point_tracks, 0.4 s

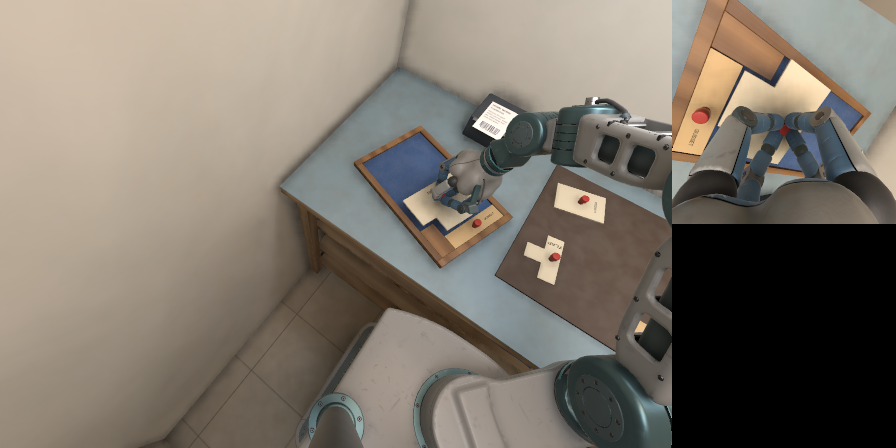R 255 -70 764, -27 29 92, -33 -93 19, 11, tips 0 -14 156, 15 0 157, 0 17 156, -15 0 157. Base. Camera 727, 0 -44 -90
0: (477.4, 171.0, 0.654)
1: (445.5, 199.2, 0.761)
2: (440.4, 187.2, 0.767)
3: (0.000, -0.014, 0.156)
4: (0.015, 0.000, 0.157)
5: (0.000, 0.017, 0.156)
6: (-0.015, 0.000, 0.157)
base: (0.000, 0.000, 0.000)

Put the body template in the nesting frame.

0: (474.0, 174.5, 0.667)
1: (442.3, 199.7, 0.775)
2: (438.9, 192.0, 0.779)
3: (0.000, 0.000, 0.148)
4: (-0.017, 0.004, 0.135)
5: (0.000, -0.016, 0.134)
6: (0.017, 0.004, 0.134)
